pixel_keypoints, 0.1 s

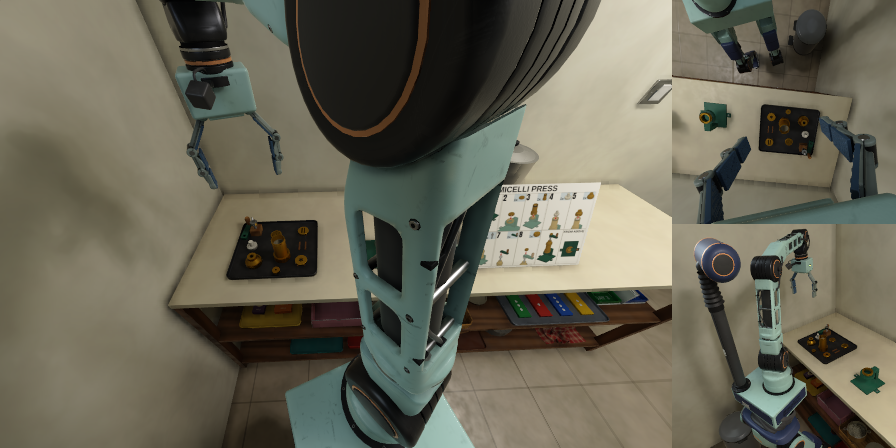R -183 -101 456, 0 71 71, -91 29 -29, 115. Base. Head -22 45. Camera 1498, 0 -71 -71

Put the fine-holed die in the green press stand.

R400366634437435600393452624
